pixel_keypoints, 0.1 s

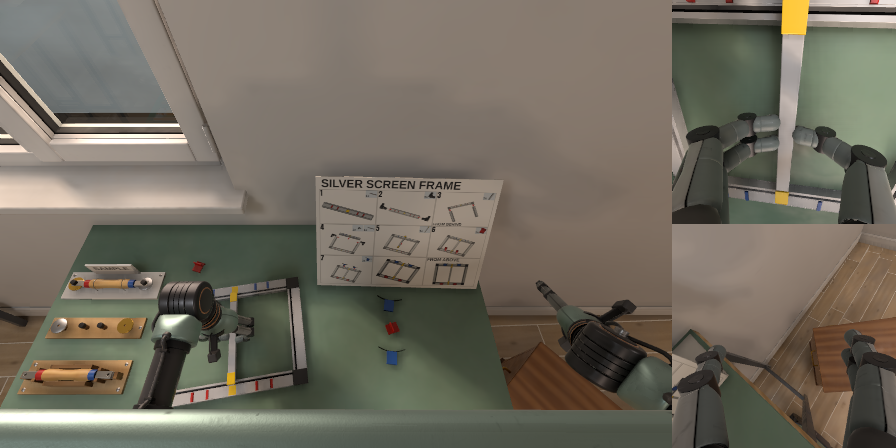R 485 185 656, 47 0 89, 63 71 -33, 126, tips 0 -75 146, 12 74 147, -12 74 147. L -242 270 765, 10 56 82, -98 19 0, 12, tips 0 17 129, 12 -12 130, -12 -12 130. Base. Head 0 56. Camera 801, 0 -56 -83

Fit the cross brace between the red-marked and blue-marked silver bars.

R746658501704591500765676500t500500500i500500500m500500500 L379642508395669506403666506t500495498i500505498m500504498 B500500500
